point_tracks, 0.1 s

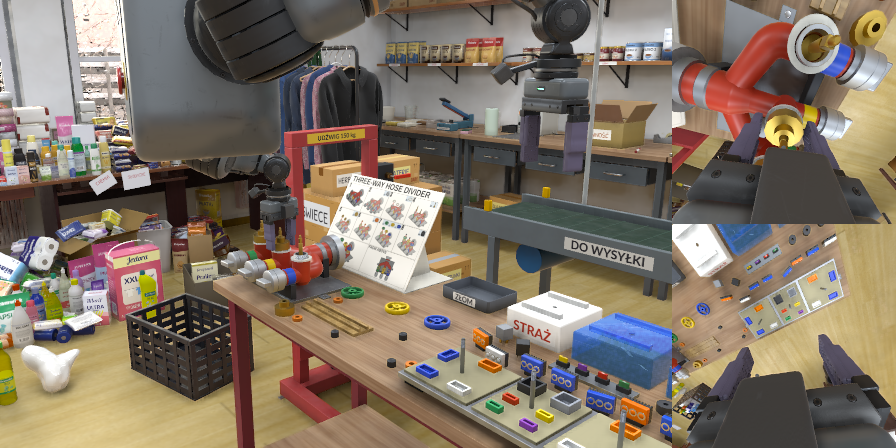R 335 -102 973, 2 97 25, 34 23 -91, 94. L -151 52 1701, 2 97 26, -72 19 -67, 60. Base. Camera 606, -2 -97 -25
0: (554.6, 79.0, 0.942)
1: (526.5, 152.9, 1.025)
2: (574.0, 162.9, 0.921)
10: (277.9, 199.1, 1.670)
11: (268.4, 245.1, 1.674)
12: (291.0, 238.9, 1.727)
base: (0.000, 0.000, 0.000)

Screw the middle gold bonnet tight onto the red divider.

0: (554.8, 78.7, 0.942)
1: (526.8, 152.6, 1.025)
2: (574.2, 162.7, 0.921)
10: (278.3, 199.2, 1.669)
11: (274.0, 246.1, 1.664)
12: (286.1, 238.0, 1.736)
